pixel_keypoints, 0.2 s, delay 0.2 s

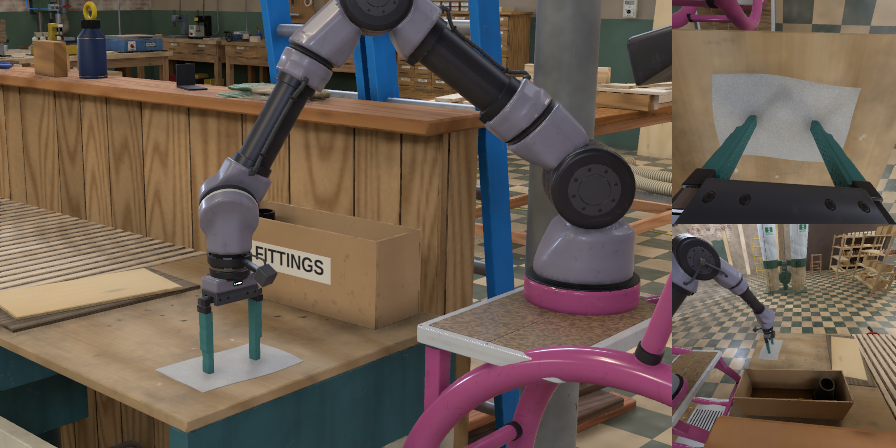R -164 212 1601, 0 98 22, -74 15 -66, 79. Camera 574, 0 -98 -22

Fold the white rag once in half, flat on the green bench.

R394593501418692498374711503
